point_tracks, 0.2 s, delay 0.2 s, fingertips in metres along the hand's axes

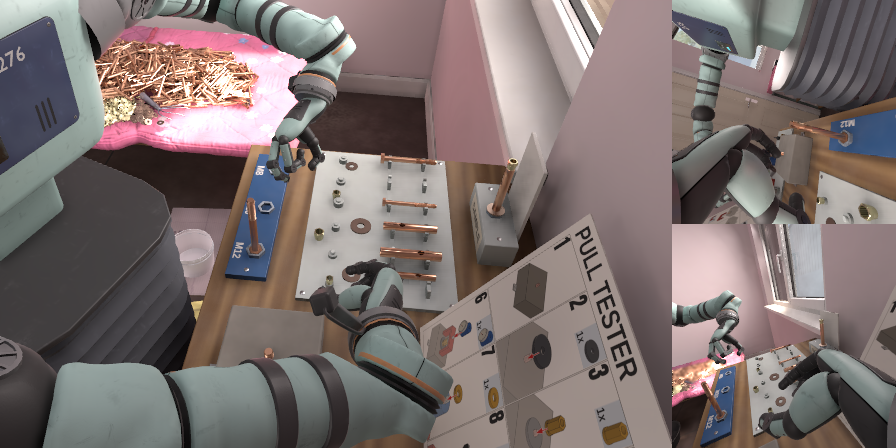R 5 67 617, -61 -4 79, 70 -49 52, 21, tips 13 16 104, 13 62 106, 5 37 62. L -54 -71 809, 17 92 36, 60 -39 70, 31, tips 12 -9 91, 13 -69 91, 5 -36 62. Base. Camera 668, 4 -69 -72
0: (414.5, 296.0, 0.522)
1: (326.4, 290.5, 0.606)
2: (351.2, 270.9, 0.628)
3 thumb: (0.013, 0.016, 0.104)
4 index: (0.013, 0.062, 0.106)
5 middle: (0.005, 0.037, 0.062)
10: (283.2, 97.0, 0.765)
11: (309.8, 170.9, 0.826)
12: (288.2, 181.7, 0.791)
13 thumb: (0.012, -0.009, 0.091)
14 index: (0.013, -0.069, 0.091)
15 middle: (0.005, -0.036, 0.062)
base: (0.000, 0.000, 0.000)

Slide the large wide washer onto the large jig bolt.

0: (414.6, 296.2, 0.522)
1: (326.5, 290.6, 0.606)
2: (351.2, 271.0, 0.627)
3 thumb: (0.013, 0.017, 0.104)
4 index: (0.013, 0.062, 0.105)
5 middle: (0.005, 0.037, 0.063)
10: (338.3, 107.3, 0.751)
11: (334.0, 170.5, 0.844)
12: (319.6, 185.4, 0.805)
15 middle: (0.005, -0.037, 0.062)
